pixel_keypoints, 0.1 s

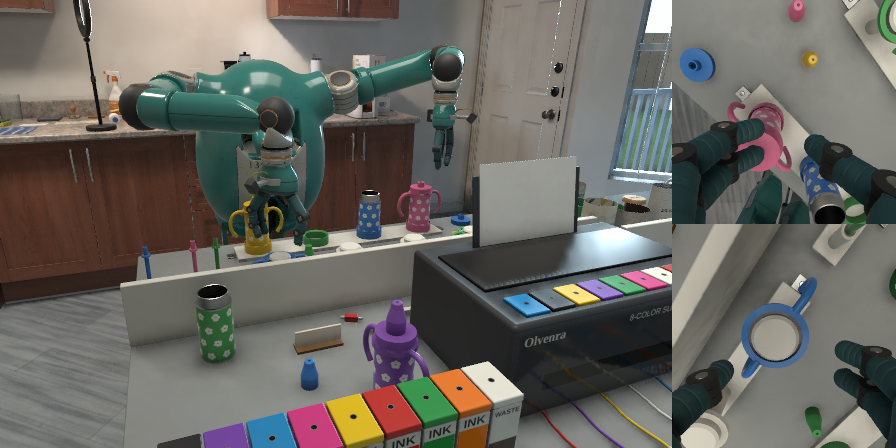R -116 19 953, -1 94 35, -86 -19 47, 75, tips 0 -47 146, 12 46 147, -12 46 146. L 276 -165 1236, 0 94 34, -42 31 -85, 29, tips 0 24 145, 12 -22 146, -12 -23 147. Base. Camera 491, 0 -94 -35

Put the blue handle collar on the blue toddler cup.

R442432490464526489425513489t500500500i500500500m500500500 L606336500600407503605403497t500500500i500499500m500500500
